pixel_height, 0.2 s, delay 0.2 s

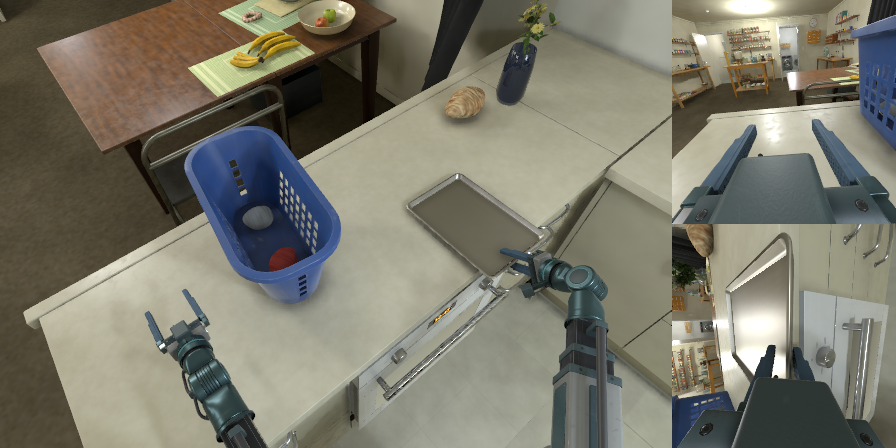R 416 954 614, -37 61 71, 28 80 -54, 24. L -423 851 438, -60 17 78, 79 1 61, 80. Camera 965, -4 79 61, 100 4 0

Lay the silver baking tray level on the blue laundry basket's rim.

R506255017503500502476 L168305113
